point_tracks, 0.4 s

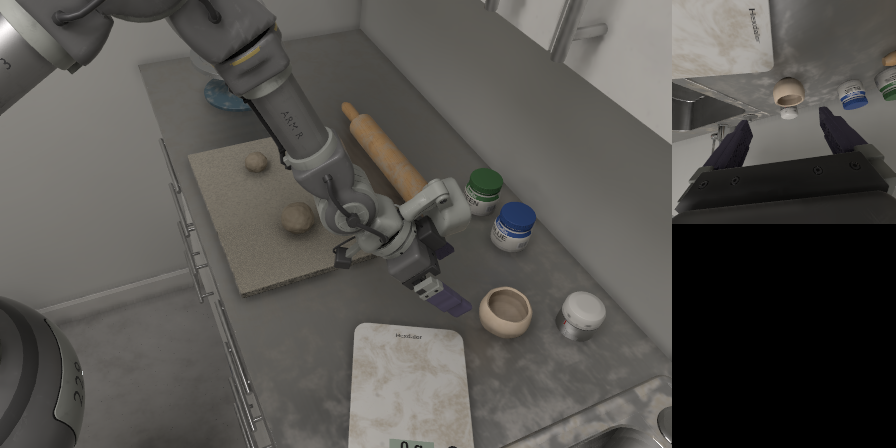R 162 76 793, 68 48 56, -8 -71 70, 94. Camera 756, 5 -69 -72
0: (397.0, 237.6, 0.726)
1: (458.6, 309.2, 0.753)
2: (440.4, 246.9, 0.833)

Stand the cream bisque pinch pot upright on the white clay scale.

0: (417.6, 260.9, 0.793)
1: (482.8, 322.1, 0.809)
2: (467.7, 261.5, 0.887)
